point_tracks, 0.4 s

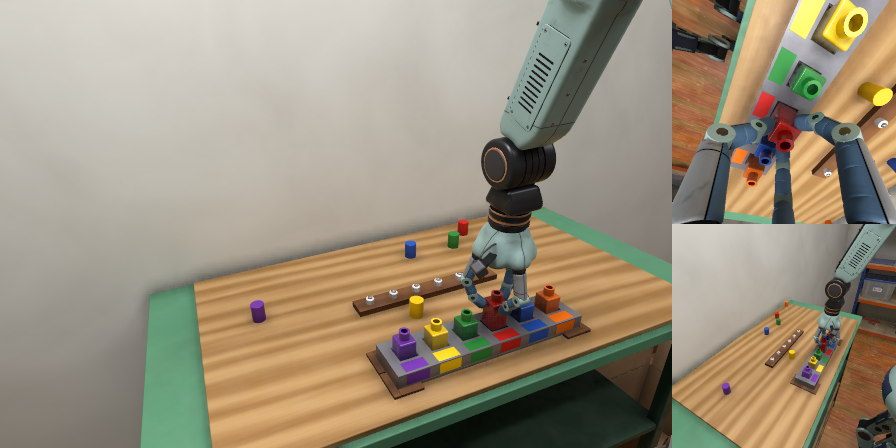R 272 130 722, 6 87 48, -30 -44 84, 27, tips 0 -20 145, 21 10 146, -20 10 146. Base. Camera 1376, -6 -91 -42
0: (504.5, 239.3, 0.664)
1: (504.4, 308.5, 0.702)
2: (487.1, 291.9, 0.742)
3: (0.000, -0.020, 0.145)
4: (0.021, 0.010, 0.146)
5: (-0.020, 0.010, 0.146)
base: (0.000, 0.000, 0.000)

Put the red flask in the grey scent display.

0: (503.9, 244.6, 0.668)
1: (501.0, 310.4, 0.712)
2: (489.1, 298.8, 0.739)
3: (0.000, -0.007, 0.139)
4: (0.001, 0.000, 0.136)
5: (0.000, 0.000, 0.136)
